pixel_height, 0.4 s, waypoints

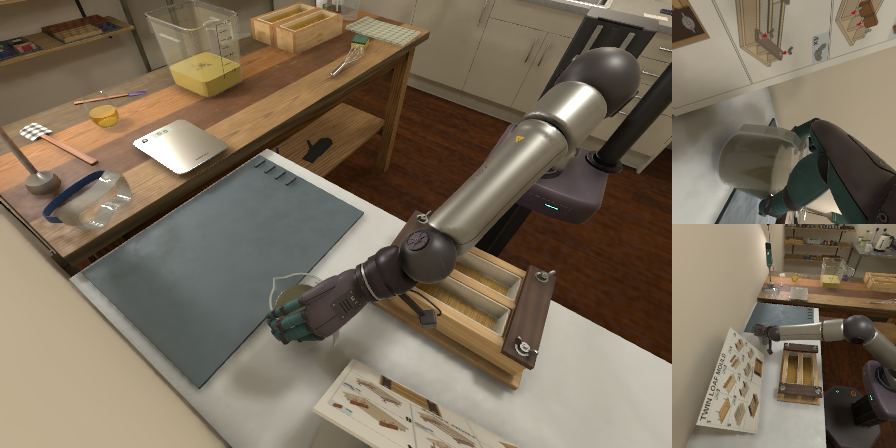R -31 516 247, -57 71 42, -59 0 -81, 87, tips 16 -7 124, 21 98 127, 4 93 126, -12 95 122, -27 96 106. Base. Camera 625, 4 76 65, 100 -5 0

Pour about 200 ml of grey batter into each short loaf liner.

R307286189500500499485t500542500i498478503m500487498r500500500l500500500 B500500500
